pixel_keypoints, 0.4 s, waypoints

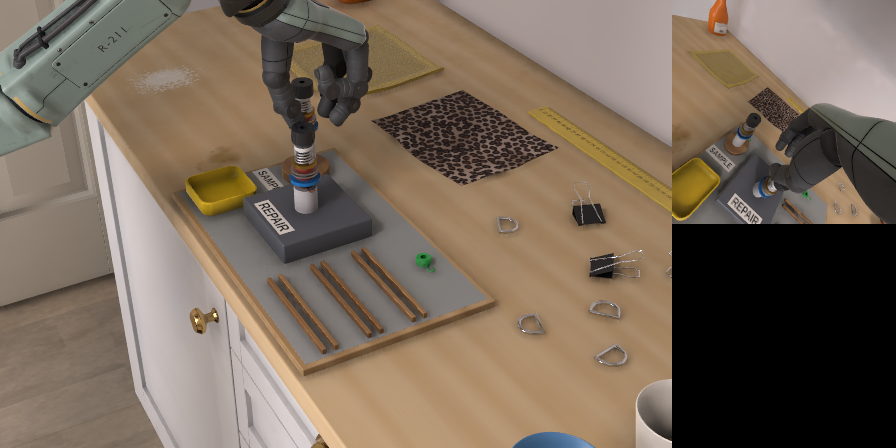R -24 -121 1145, 2 83 56, 79 -36 49, 24, tips 24 37 147, 30 80 150, 8 80 150, -14 48 79. Camera 1582, -2 -83 -56

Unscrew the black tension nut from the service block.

R470191484455358484493337487t496492502i500500500m500500500r500501499
